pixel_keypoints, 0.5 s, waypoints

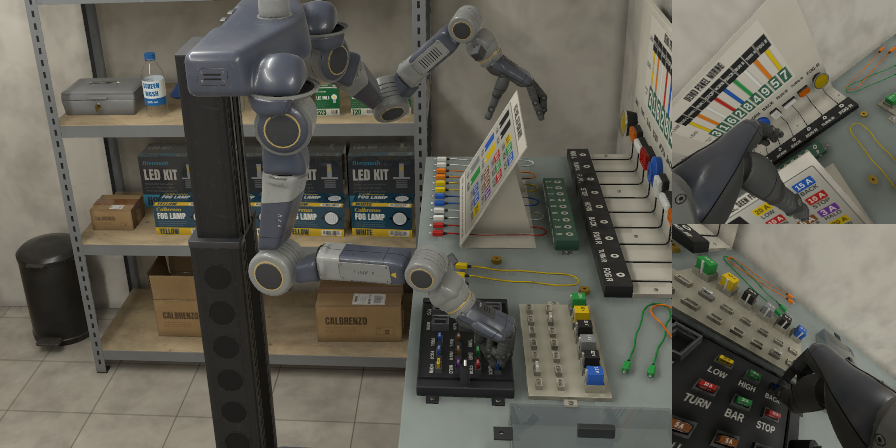R 303 258 1748, 13 90 42, 97 -2 -25, 0, tips 15 41 124, 16 54 125, 6 45 63, -10 43 56, -22 42 51. L 410 -250 2129, 5 90 43, -99 -1 14, 96, tips 15 12 123, 21 -106 124, 4 -106 125, -13 -107 122, -28 -104 102. Base. Camera 1035, -5 -90 -43

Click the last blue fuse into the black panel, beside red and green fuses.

R655611497652694497666695496t504521491i505477490m500500500r500500500l501499501 L678260500651336500702336500 B500500500
